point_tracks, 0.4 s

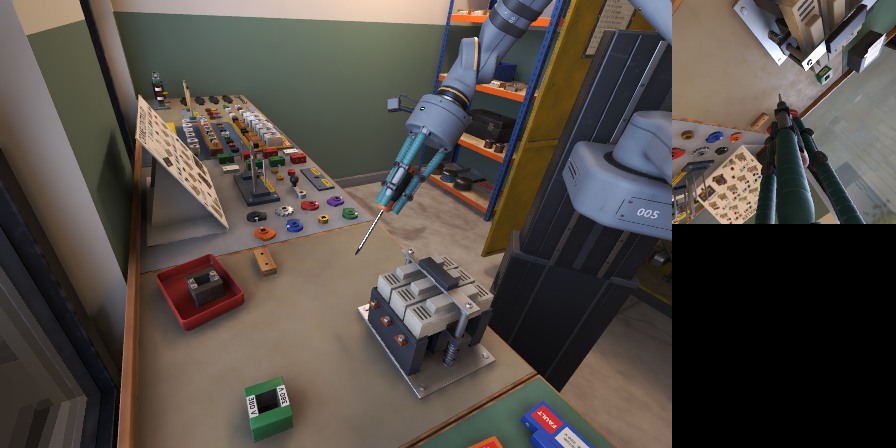R 100 -44 631, -52 85 11, 49 40 -78, 29. Base. Camera 1345, 4 -84 -54
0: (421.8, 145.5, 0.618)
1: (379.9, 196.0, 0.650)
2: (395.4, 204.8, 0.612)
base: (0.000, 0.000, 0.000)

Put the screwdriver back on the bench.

0: (412.7, 168.5, 0.703)
1: (370.0, 206.4, 0.708)
2: (380.0, 211.3, 0.674)
